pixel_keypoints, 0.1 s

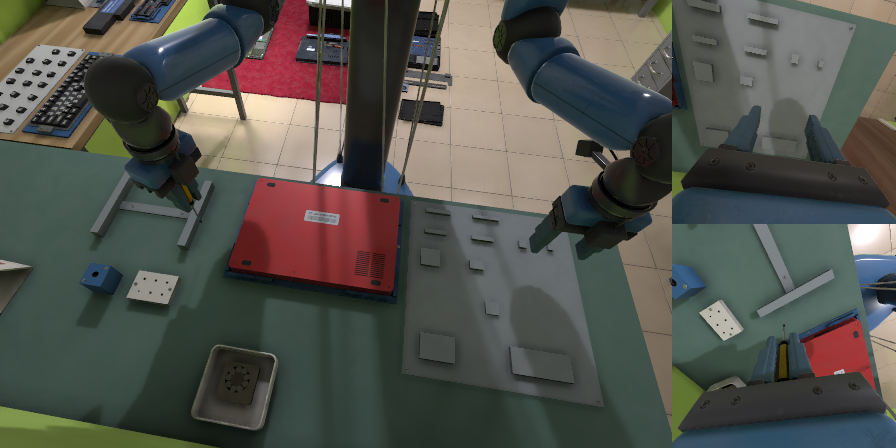R -258 -44 612, -2 51 86, 44 -77 47, 18. L 359 35 566, -1 52 85, 99 14 -7, 63. Base. Camera 633, 2 -52 -86

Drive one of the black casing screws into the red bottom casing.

R340372525363451527367438515 L772467500 B500500500
